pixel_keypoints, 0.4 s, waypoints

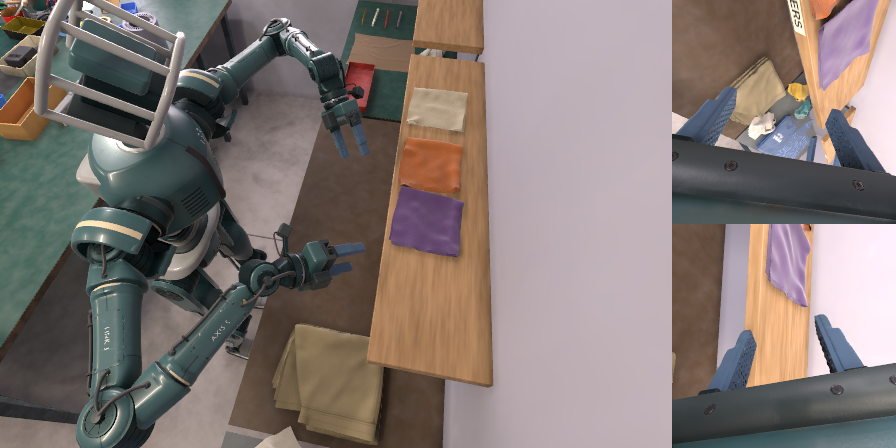R 34 72 782, 83 -12 55, 36 -63 -69, 60. L 45 -182 935, 35 90 27, 46 9 -88, 90. Base. Camera 1929, 0 -53 -85

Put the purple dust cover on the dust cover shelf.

R457562495500562496515530495 L500322500
